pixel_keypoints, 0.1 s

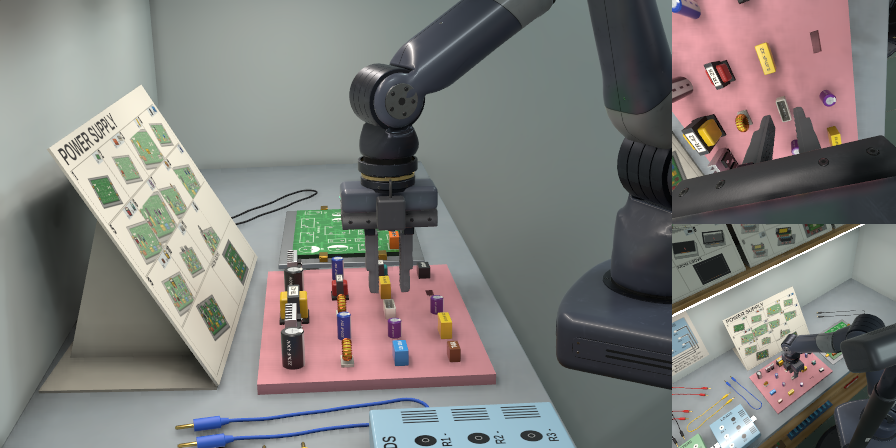R 64 69 1141, 3 96 29, 100 -4 3, 26. Camera 453, -3 -96 -29

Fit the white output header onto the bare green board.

R551461504533603505571601505
